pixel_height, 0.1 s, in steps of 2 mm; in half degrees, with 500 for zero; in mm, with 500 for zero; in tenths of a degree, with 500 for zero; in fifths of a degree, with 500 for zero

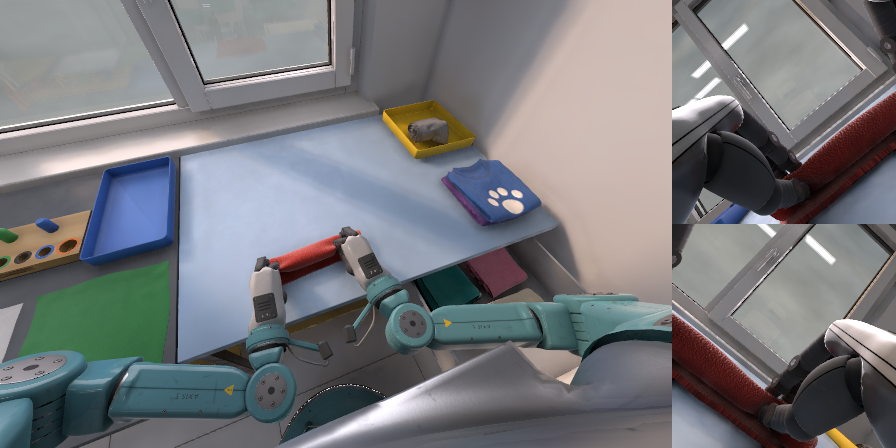R 8 462 278, -35 64 68, -25 -77 59, 4, tips 16 31 125, 22 49 125, 3 50 126. L -130 462 218, -18 64 75, 19 77 -61, 4, tips 15 -30 125, 22 -50 125, 4 -49 127. Base. Head -20 54. Camera 1205, 0 81 58, 100 0 0

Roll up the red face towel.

R339242372497500499496t501514496i498492497m501495497 L272267371497500499496t501485495i499508496m500505496 B500500500
